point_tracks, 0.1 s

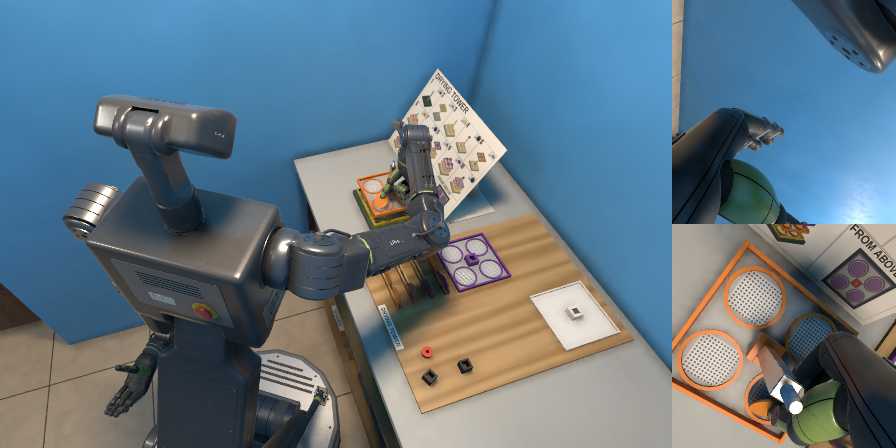R 149 -83 1306, -64 63 44, 71 26 65, 0, tips 14 37 124, 17 50 125, 6 45 62, -10 43 56, -22 42 51. L -565 431 1150, -34 -4 -94, 7 -100 2, 96, tips 15 12 123, 21 -106 124, 4 -106 125, -13 -107 122, -28 -104 102. Base. Camera 1854, -1 -64 -77
0: (414.7, 166.9, 1.252)
1: (383.3, 193.9, 1.299)
2: (387.7, 196.0, 1.312)
3: (0.014, 0.037, 0.124)
4: (0.017, 0.050, 0.125)
5: (0.006, 0.045, 0.062)
6: (-0.010, 0.043, 0.056)
7: (-0.022, 0.042, 0.051)
10: (150.8, 376.3, 1.263)
11: (118.6, 367.1, 1.151)
12: (115.2, 412.0, 1.149)
13: (0.015, 0.012, 0.123)
14: (0.021, -0.106, 0.124)
15: (0.004, -0.106, 0.125)
16: (-0.013, -0.107, 0.122)
17: (-0.028, -0.104, 0.102)
base: (0.000, 0.000, 0.000)

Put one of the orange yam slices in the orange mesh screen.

0: (414.5, 167.9, 1.255)
1: (383.2, 194.8, 1.302)
2: (387.5, 196.8, 1.315)
3: (0.018, 0.048, 0.120)
4: (0.019, 0.040, 0.121)
6: (-0.010, 0.043, 0.055)
7: (-0.021, 0.041, 0.051)
10: (150.8, 376.4, 1.263)
11: (118.5, 367.1, 1.151)
12: (115.1, 412.0, 1.149)
